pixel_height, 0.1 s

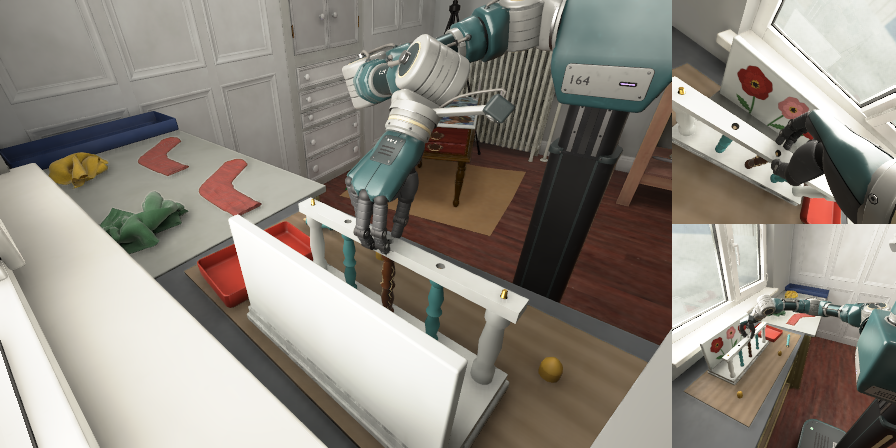R 56 290 404, 1 100 0, -70 1 -71, 22, tips 16 27 124, 24 64 125, 7 64 125, -10 40 59, -21 39 54. Base. Camera 484, -3 55 84, 100 5 0

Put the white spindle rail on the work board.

R387235195500500500485t502521493i498490497m499490496r500501498l500500499 B500500500
